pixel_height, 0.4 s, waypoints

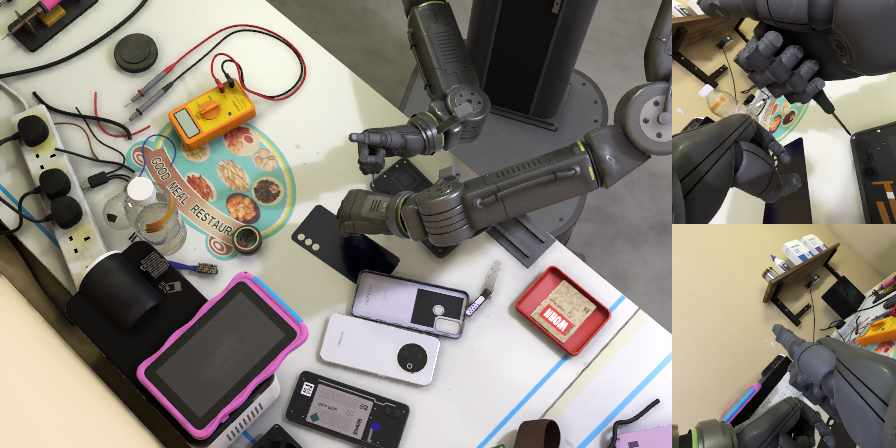R 1 1247 591, -37 -6 -93, -91 -16 37, 0, tips 59 77 67, 19 36 49, 5 34 43, -10 33 39, -23 30 41. L -9 1342 573, -20 98 7, 92 21 -33, 6, tips 13 -26 104, 13 -53 105, 6 -37 63, -8 -34 55, -18 -33 50. Base. Camera 1380, -3 92 39, 100 3 0

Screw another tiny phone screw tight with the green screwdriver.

R352175138500484500500t495503500i499502498m500502501r500502500l500501499 L347215039500496500499t500500500i500501499r500500500l500500500 B500500500
